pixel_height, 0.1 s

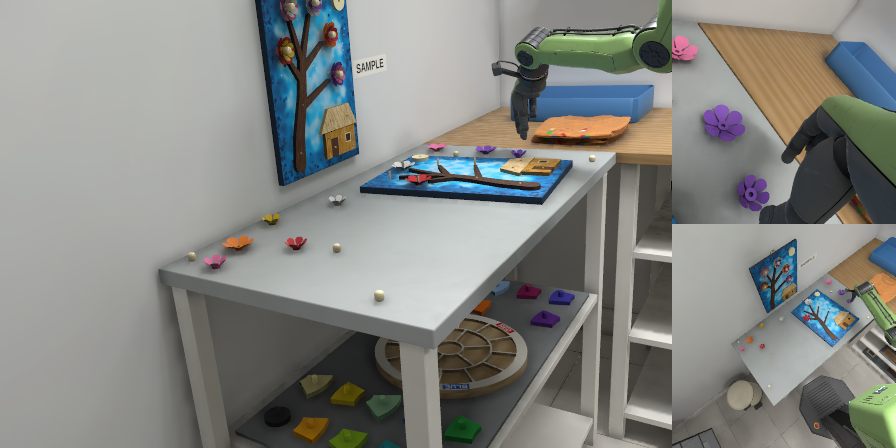R 408 316 1498, 0 100 0, 13 0 99, 30, tips 15 16 124, 15 78 125, 6 44 74, -10 40 66. Base. Camera 379, -3 32 95, 100 10 0

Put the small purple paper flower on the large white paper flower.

R519138044500494499499t500500500i500500500m500500500r500500499 B500500500
